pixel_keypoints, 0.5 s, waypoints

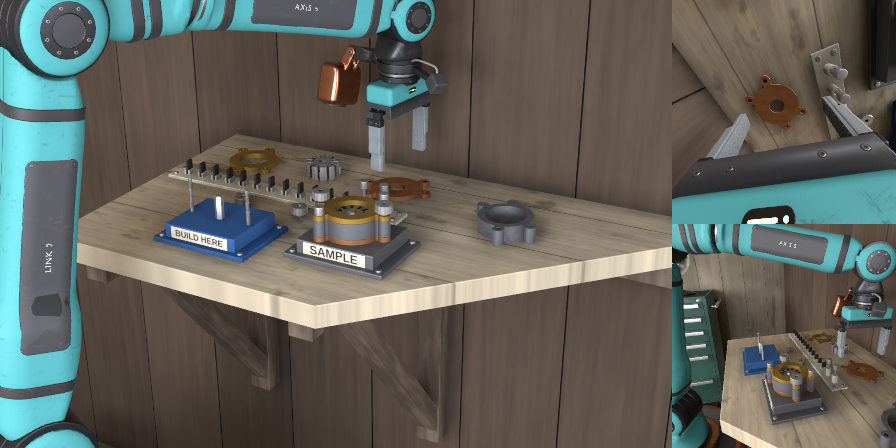R 99 -113 1763, 1 91 41, -62 33 -71, 102. Camera 712, -2 -91 -42

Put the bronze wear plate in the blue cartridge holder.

R560317523576404524542442521
